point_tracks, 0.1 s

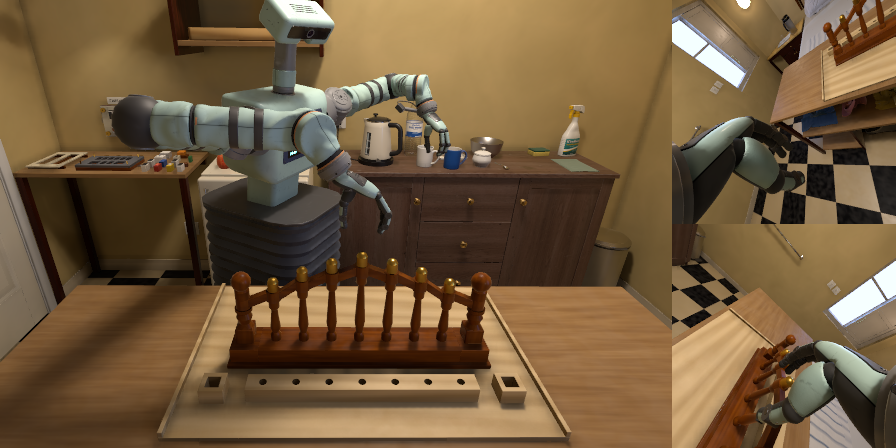R 51 2 783, -1 91 42, 99 8 -15, 58, tips 13 4 105, 20 75 106, 6 75 106. L 304 -226 1257, -1 90 43, -65 -33 68, 29, tips 13 -19 105, 20 -60 105, 6 -60 105. Base. Camera 611, 1 -91 -42
0: (363.8, 163.7, 0.733)
1: (341.5, 222.6, 0.788)
2: (381.6, 225.8, 0.777)
3: (0.013, 0.004, 0.105)
4: (0.020, 0.075, 0.106)
5: (0.006, 0.075, 0.106)
10: (437.7, 110.2, 1.205)
11: (426.9, 148.3, 1.273)
12: (439.8, 151.6, 1.240)
13: (0.013, -0.019, 0.105)
14: (0.020, -0.060, 0.105)
15: (0.006, -0.060, 0.105)
base: (0.000, 0.000, 0.000)

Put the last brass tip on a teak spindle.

0: (365.0, 151.2, 0.774)
1: (341.5, 207.7, 0.831)
2: (384.0, 210.9, 0.818)
3: (0.013, 0.000, 0.105)
4: (0.020, 0.079, 0.105)
5: (0.006, 0.079, 0.106)
10: (437.8, 110.3, 1.206)
11: (427.0, 148.4, 1.273)
12: (440.0, 151.6, 1.240)
13: (0.012, -0.019, 0.105)
